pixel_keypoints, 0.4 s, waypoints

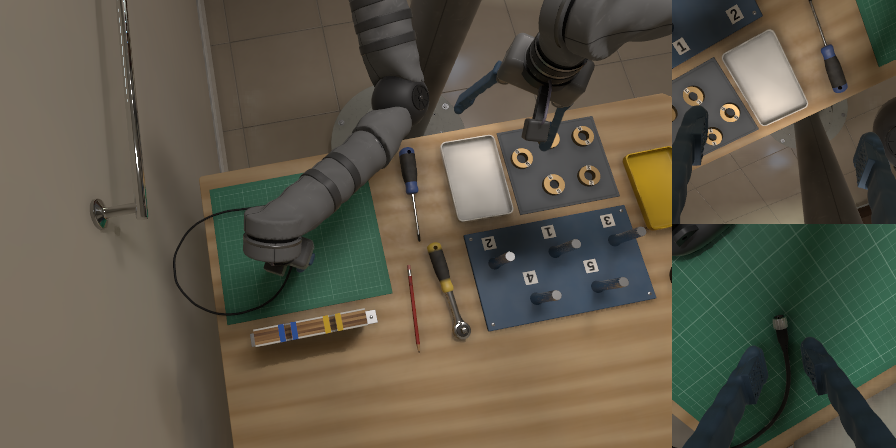R -89 70 909, 0 23 97, 95 30 -7, 30. L 257 -157 709, 0 23 97, -90 -43 10, 124. Camera 953, 0 -23 -97

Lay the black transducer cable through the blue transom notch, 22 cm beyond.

R450541550445550544467561544 L699283500
